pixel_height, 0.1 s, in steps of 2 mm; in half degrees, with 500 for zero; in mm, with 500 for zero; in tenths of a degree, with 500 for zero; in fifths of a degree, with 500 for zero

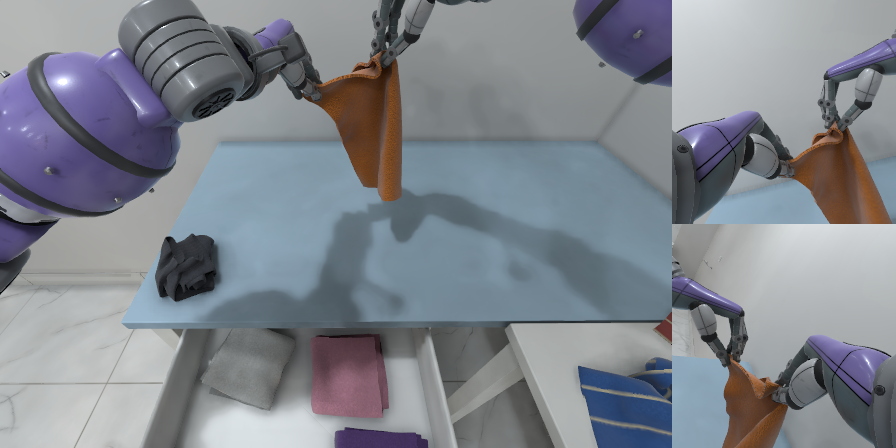R 68 123 474, -29 91 30, -64 -42 64, 1, tips 17 35 125, 21 52 126, 4 51 126, -13 47 121. L -34 160 439, 44 74 50, 11 51 -85, 0, tips 16 -38 126, 21 -53 126, 8 -51 126, -12 -47 121. Base. Head 0 46. Camera 1279, 0 72 70, 100 0 0

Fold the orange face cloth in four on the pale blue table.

R382050578500500500499t502536482i498478490m501490494r500500500 L309080563503505512500t504461481i498523490m496512493r500499500 E500501
